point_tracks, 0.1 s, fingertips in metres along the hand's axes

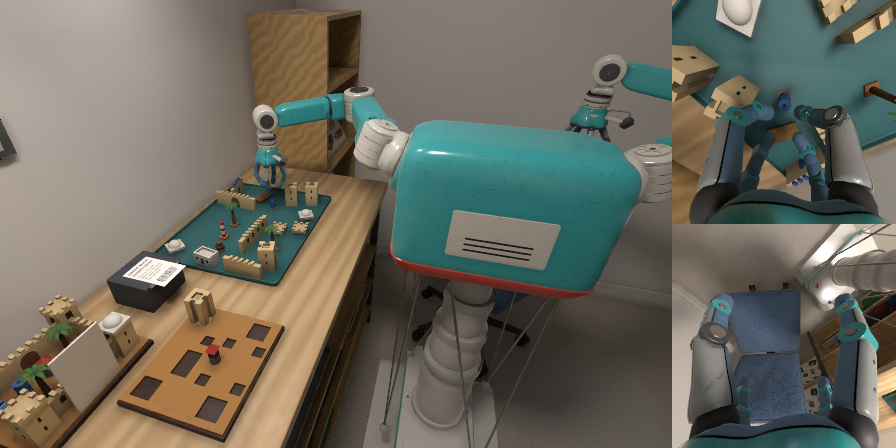R 674 -201 1009, -1 84 54, -96 -16 22, 126, tips 0 -73 123, 72 0 123, 0 72 123, -72 0 123. L -212 -132 1180, -1 84 54, -10 53 -84, 34, tips 0 24 123, 24 0 123, 0 -24 123, -23 0 123. Base. Camera 632, 1 -84 -54
0: (592.9, 107.7, 0.944)
1: (605.1, 154.1, 0.993)
2: (547.2, 148.2, 1.025)
3 thumb: (0.000, -0.073, 0.123)
4 index: (0.072, 0.000, 0.123)
5 middle: (0.000, 0.072, 0.123)
6 ring: (-0.072, 0.000, 0.123)
10: (267.0, 147.7, 1.116)
11: (268.0, 186.5, 1.157)
12: (272.2, 179.2, 1.203)
13 thumb: (0.000, 0.024, 0.123)
14 index: (0.024, 0.000, 0.123)
15 middle: (0.000, -0.024, 0.123)
16 ring: (-0.023, 0.000, 0.123)
base: (0.000, 0.000, 0.000)

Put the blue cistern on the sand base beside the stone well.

0: (592.9, 107.7, 0.944)
1: (605.0, 154.1, 0.993)
2: (547.2, 148.2, 1.025)
10: (266.9, 152.6, 1.122)
11: (267.9, 190.9, 1.165)
12: (272.3, 183.4, 1.210)
13 thumb: (0.000, 0.023, 0.123)
